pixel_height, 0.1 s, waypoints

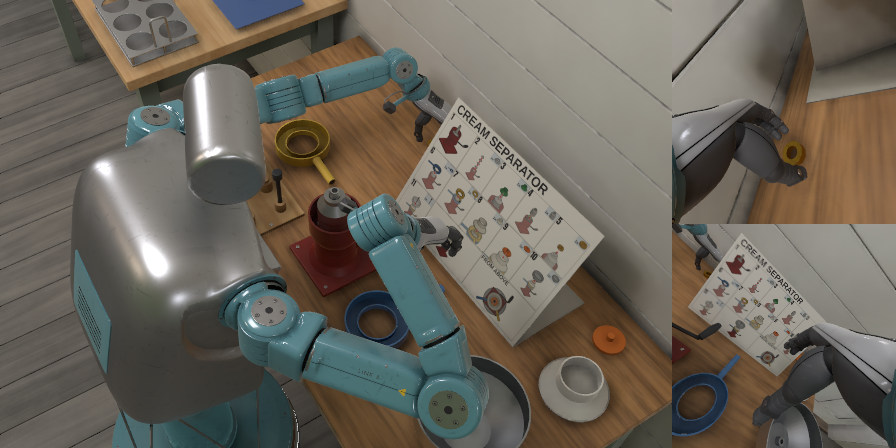R 136 1070 734, 0 100 0, 86 0 51, 96, tips 15 -12 123, 21 106 124, 4 106 125. L 226 1313 1250, 0 100 0, -96 0 26, 58, tips 16 -10 125, 21 -83 125, 4 -83 125. Base. Camera 1333, -1 80 61, 100 1 0

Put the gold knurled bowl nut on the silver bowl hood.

R420259264500500500500t500500500i500500500 L435141013500501500495t500497500i500504500m500503500 B500500500
